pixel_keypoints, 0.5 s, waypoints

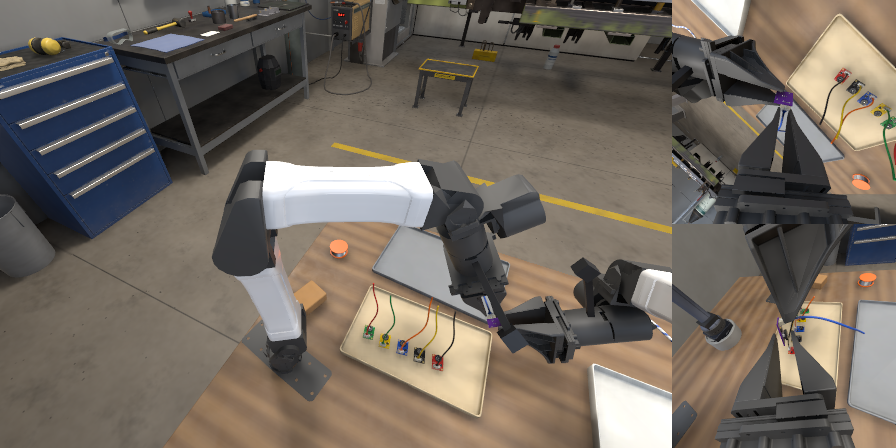R 276 161 518, -93 22 29, 7 -68 73, 19. L 249 140 512, 47 57 68, -88 29 37, 11. Camera 649, 0 -72 -70

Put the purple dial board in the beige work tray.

R839669426736671510734635462 L666676468646673521660673531
